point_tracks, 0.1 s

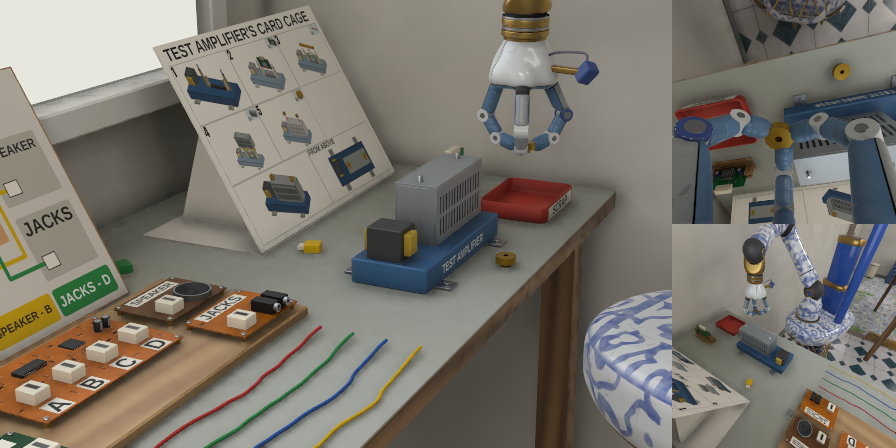R 242 -94 1460, 2 94 33, -94 13 -31, 18, tips 0 -23 132, 13 7 131, -12 7 131. Camera 503, -2 -95 -32
0: (523.3, 59.5, 1.421)
1: (533.1, 149.2, 1.466)
2: (507.2, 152.4, 1.455)
3: (0.000, -0.023, 0.132)
4: (0.013, 0.007, 0.131)
5: (-0.012, 0.007, 0.131)

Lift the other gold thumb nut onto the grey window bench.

0: (530.1, 77.1, 1.426)
1: (535.9, 167.8, 1.463)
2: (518.0, 167.6, 1.466)
3: (0.000, -0.014, 0.128)
4: (0.006, 0.001, 0.126)
5: (-0.006, 0.001, 0.126)
